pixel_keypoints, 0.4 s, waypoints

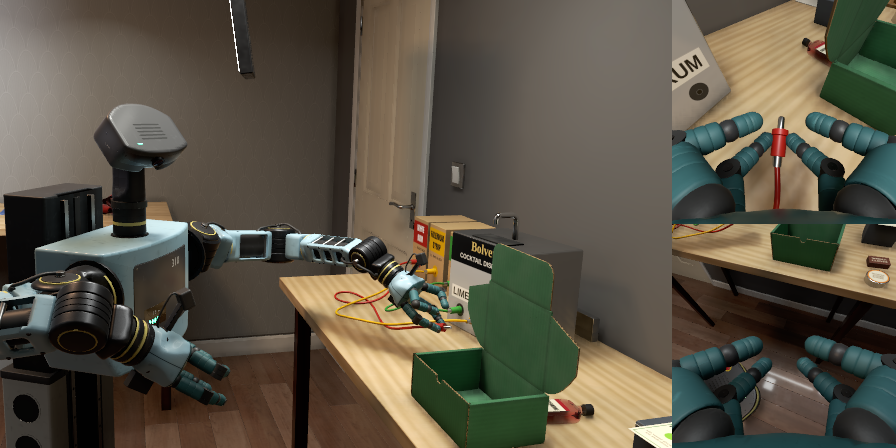R -168 221 920, 62 49 61, 62 17 -77, 33, tips 19 -25 109, 19 25 109, -19 21 131, -19 -21 131. L 226 205 1401, 70 62 -37, -55 13 -82, 34, tips 19 25 110, 19 -25 109, -19 -19 133, -19 9 131. Base. Camera 546, 4 -98 -18

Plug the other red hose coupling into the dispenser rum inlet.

R312685501373723498389742502t500500500i500500499r500500500 L571591483616645507617634507t500500500i500500500m500509498r500492496 B500499500
